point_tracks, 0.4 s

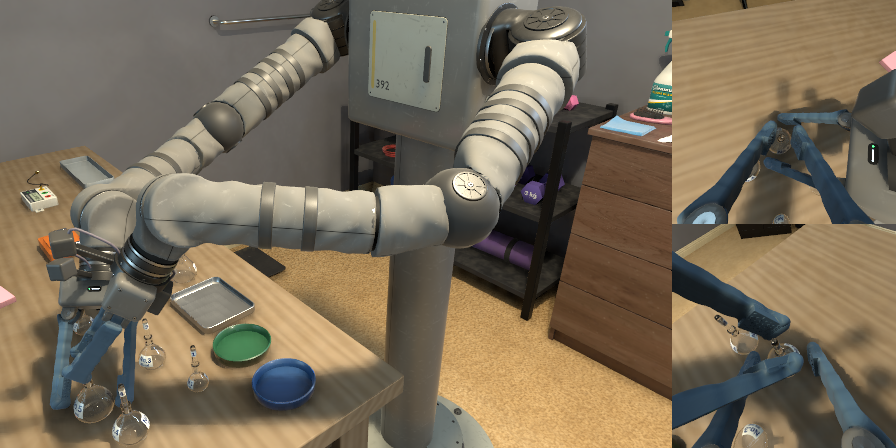R -325 229 705, 3 96 -26, -100 3 -4, 67. L -324 175 675, -58 77 28, -18 -45 88, 22. Camera 550, 0 -89 -45
0: (99.4, 304.2, 0.736)
1: (125.0, 393.2, 0.707)
2: (58.9, 395.7, 0.703)
10: (125.9, 291.1, 0.642)
11: (85.9, 349.0, 0.693)
12: (78.0, 371.2, 0.657)

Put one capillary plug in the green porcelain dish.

0: (99.3, 304.2, 0.736)
1: (115.6, 393.5, 0.706)
2: (68.4, 395.3, 0.704)
10: (126.1, 291.0, 0.642)
11: (83.9, 354.6, 0.684)
12: (80.2, 365.2, 0.666)
